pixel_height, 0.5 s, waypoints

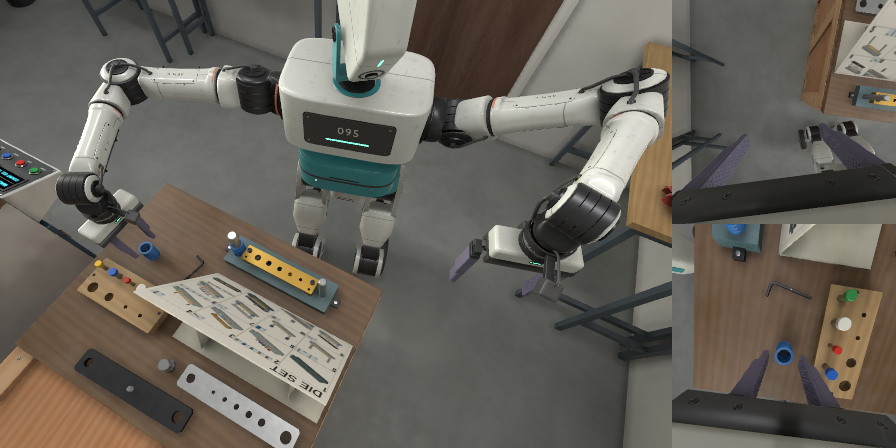R -492 836 384, 0 100 0, -46 0 -89, 54. L 320 612 213, 0 100 0, -98 0 19, 128. Base. Camera 910, 3 88 48, 100 -4 0

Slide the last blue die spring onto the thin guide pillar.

R147249032500500500500 L490280298 B500500500
